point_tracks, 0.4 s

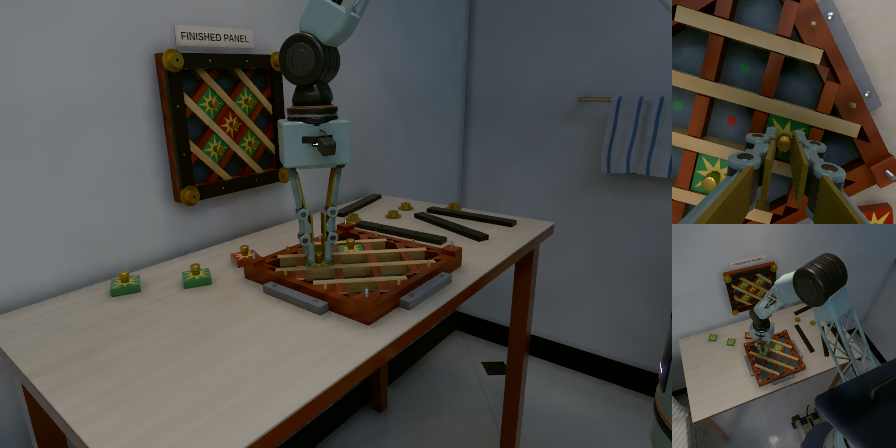R -34 46 901, 3 96 29, -98 9 -19, 16. Base. Camera 359, -3 -96 -29
0: (314.5, 185.2, 0.866)
1: (326.4, 245.9, 0.904)
2: (307.7, 247.8, 0.897)
base: (0.000, 0.000, 0.000)

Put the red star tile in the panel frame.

0: (314.5, 185.2, 0.866)
1: (329.5, 245.6, 0.905)
2: (304.5, 248.1, 0.896)
